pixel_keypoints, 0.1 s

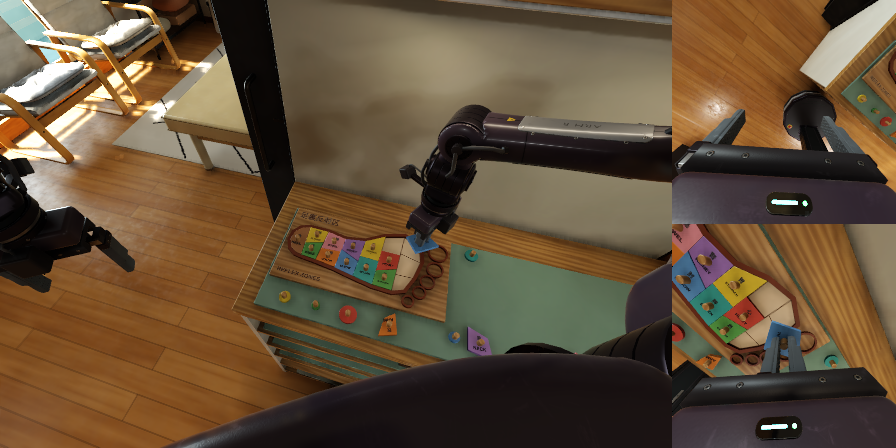R 199 32 693, 0 58 81, 73 -55 39, 11. L -385 75 465, 0 58 81, 96 -23 17, 110. Base. Camera 678, 0 -58 -81

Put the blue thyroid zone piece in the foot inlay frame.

R588465510574519510578510507 L184505499295556499203588499 B500500500
